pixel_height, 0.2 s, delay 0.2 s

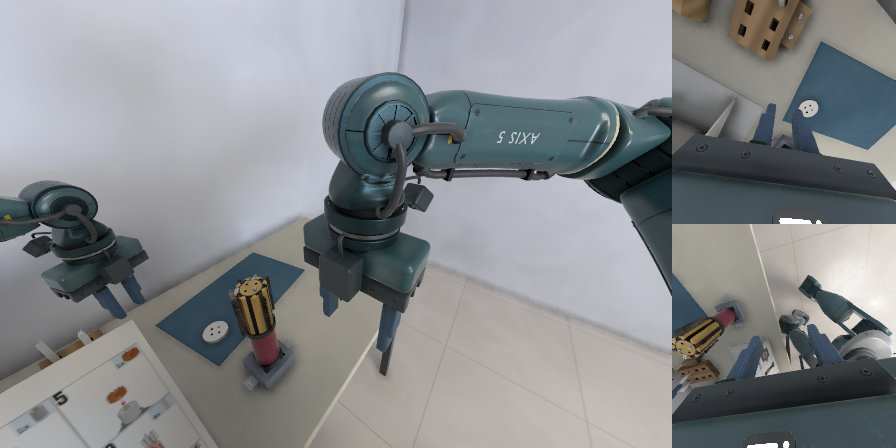R 24 227 174, -1 100 0, 80 1 -60, 64. L -393 341 293, 0 100 0, 28 -1 96, 24. Base. Head -9 29. Camera 530, 0 49 87, 100 0 0

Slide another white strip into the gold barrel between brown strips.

R355318304500500500500 L090317147500521500500 B500500500
